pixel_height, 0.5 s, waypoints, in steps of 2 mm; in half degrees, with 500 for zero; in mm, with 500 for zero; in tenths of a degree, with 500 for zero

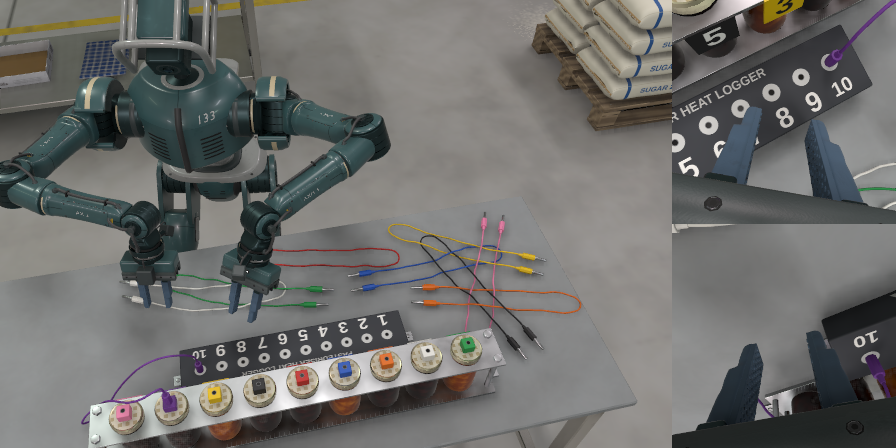R -395 1106 726, 0 95 -30, 100 0 -1, 36. L -198 1057 668, -23 87 -43, -88 0 47, 36. Base. Camera 2050, 0 76 65, 100 1 0

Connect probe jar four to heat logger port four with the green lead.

R179300465471436492500 L242310497
